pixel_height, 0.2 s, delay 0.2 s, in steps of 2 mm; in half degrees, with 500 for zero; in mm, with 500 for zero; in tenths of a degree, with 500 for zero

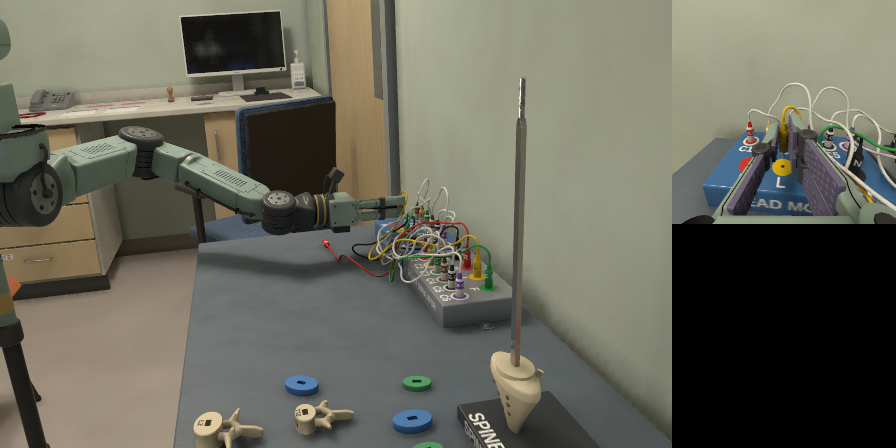R 101 364 1264, 97 7 24, 25 -1 -97, 11. Base. Camera 1221, -2 30 95, 100 6 0

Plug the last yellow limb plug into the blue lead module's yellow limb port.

R393207425500500500489 B500500500
